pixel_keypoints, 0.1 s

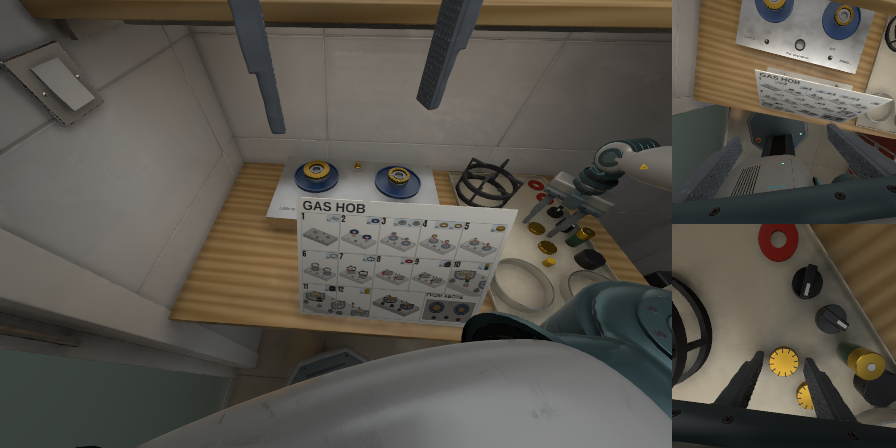R 632 6 695, 0 60 80, 66 60 -45, 60. L 18 -104 190, 1 60 80, 96 -22 16, 128. Base. Camera 585, 0 -60 -80

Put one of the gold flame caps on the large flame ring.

R733462501693494491709509511 L539061501 B500500500
